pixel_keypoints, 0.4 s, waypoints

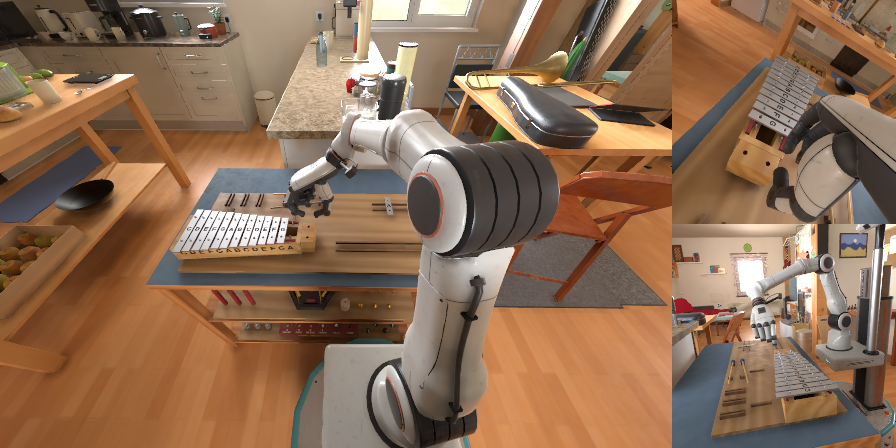R -84 -24 716, -2 78 63, -100 -4 2, 12, tips 24 43 155, 25 90 156, 9 62 104, -14 56 90, -30 54 82. Base. Head 0 48. Camera 1349, 0 -67 -74

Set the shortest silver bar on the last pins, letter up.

R515429594516477584510476584t500500500i500500500m500500502r500501503l500501502 B500500500 E501500
